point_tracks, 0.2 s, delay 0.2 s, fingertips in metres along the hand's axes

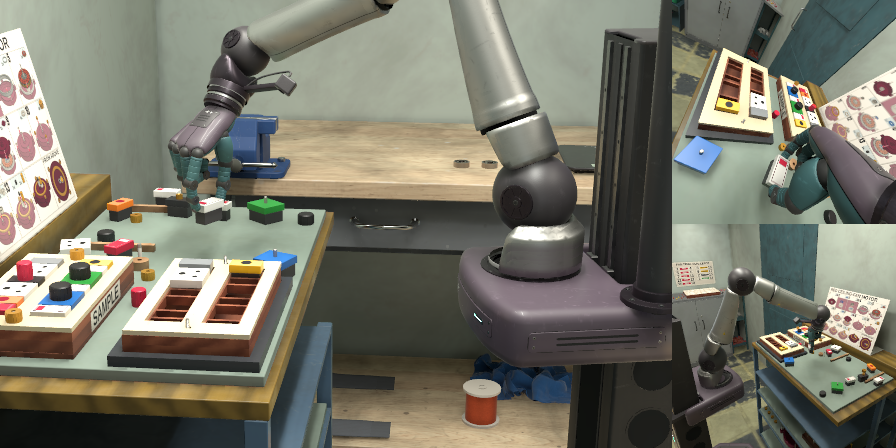R -192 -37 1600, 0 96 29, -59 24 -77, 24, tips 15 19 124, 16 73 125, 7 44 65, -10 41 58, -22 41 52. Base. Camera 547, 0 -96 -29
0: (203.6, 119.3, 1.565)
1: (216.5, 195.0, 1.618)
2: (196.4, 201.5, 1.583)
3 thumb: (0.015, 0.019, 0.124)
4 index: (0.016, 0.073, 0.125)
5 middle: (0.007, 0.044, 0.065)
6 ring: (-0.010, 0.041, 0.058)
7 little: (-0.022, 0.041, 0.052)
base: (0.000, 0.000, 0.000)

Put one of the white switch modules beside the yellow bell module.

0: (223.0, 128.5, 1.469)
1: (236.0, 211.3, 1.509)
2: (216.0, 213.4, 1.499)
3 thumb: (0.016, 0.037, 0.121)
4 index: (0.017, 0.056, 0.121)
5 middle: (0.007, 0.045, 0.063)
6 ring: (-0.010, 0.042, 0.056)
7 little: (-0.022, 0.042, 0.051)
